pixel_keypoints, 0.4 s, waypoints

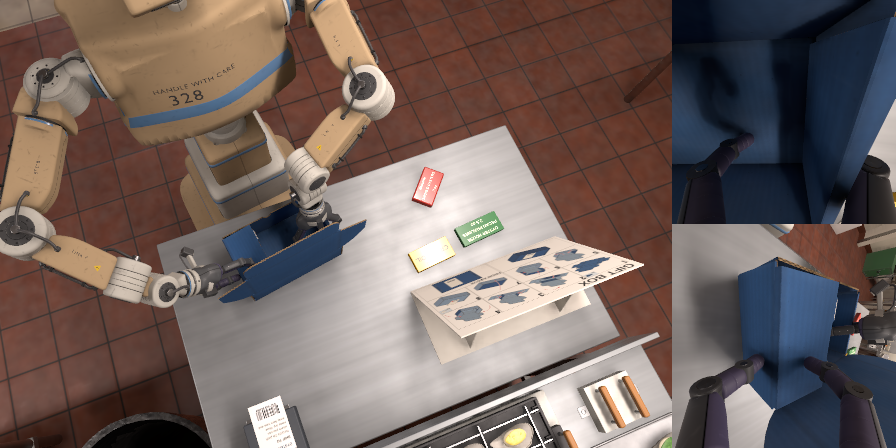R -225 114 1197, 58 -8 81, 64 -56 -52, 45, tips 0 -31 146, 0 31 146. L -45 38 1298, 8 52 85, 87 -45 20, 70, tips 0 44 146, 0 -43 147. Base. Camera 2081, 1 -32 -95

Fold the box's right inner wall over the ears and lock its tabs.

R380569517403580517418563533t500505499i500491498 L476486508499508508465536508t500499500i500485502 B500500500
